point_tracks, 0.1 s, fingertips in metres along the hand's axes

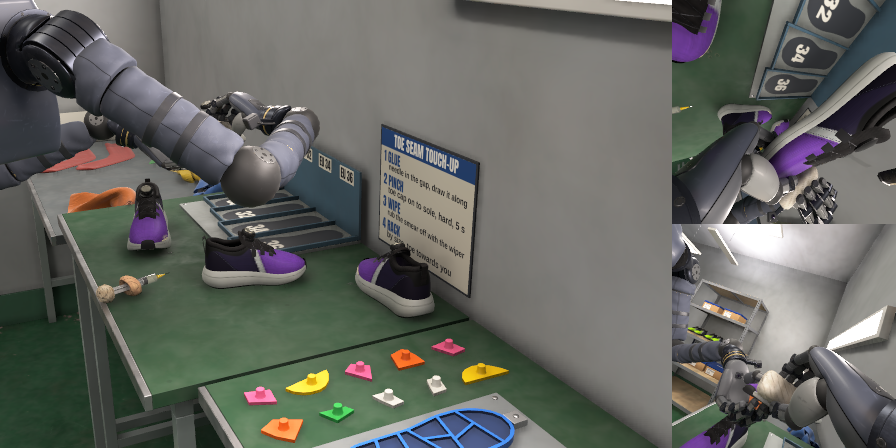R -249 -200 1596, -70 42 58, -35 -91 23, 32, tips 15 24 124, 21 71 125, 4 70 125, -12 69 122, -27 67 109. L -284 -176 1628, 93 -27 -25, -32 -93 -20, 21, tips 15 -27 124, 20 -65 124, 4 -62 125, -12 -56 119, -28 -62 109. Base. Camera 1504, 0 -94 -34
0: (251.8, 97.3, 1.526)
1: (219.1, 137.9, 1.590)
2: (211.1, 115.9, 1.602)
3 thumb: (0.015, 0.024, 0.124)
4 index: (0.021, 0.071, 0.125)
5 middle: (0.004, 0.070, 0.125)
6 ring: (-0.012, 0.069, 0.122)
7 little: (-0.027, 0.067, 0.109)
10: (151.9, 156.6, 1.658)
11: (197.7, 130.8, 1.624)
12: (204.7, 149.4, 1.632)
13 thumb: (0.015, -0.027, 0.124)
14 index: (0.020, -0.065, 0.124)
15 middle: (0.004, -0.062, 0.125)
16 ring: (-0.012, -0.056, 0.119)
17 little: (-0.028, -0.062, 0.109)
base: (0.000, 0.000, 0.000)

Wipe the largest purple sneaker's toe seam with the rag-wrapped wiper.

0: (246.9, 98.6, 1.515)
1: (212.1, 136.2, 1.579)
2: (206.5, 120.5, 1.587)
3 thumb: (0.017, 0.051, 0.116)
4 index: (0.020, 0.055, 0.121)
5 middle: (0.004, 0.061, 0.123)
6 ring: (-0.012, 0.064, 0.120)
10: (152.8, 155.7, 1.658)
11: (199.8, 133.1, 1.625)
12: (204.3, 144.9, 1.631)
13 thumb: (0.011, -0.053, 0.115)
14 index: (0.020, -0.044, 0.116)
15 middle: (0.004, -0.054, 0.121)
16 ring: (-0.012, -0.053, 0.118)
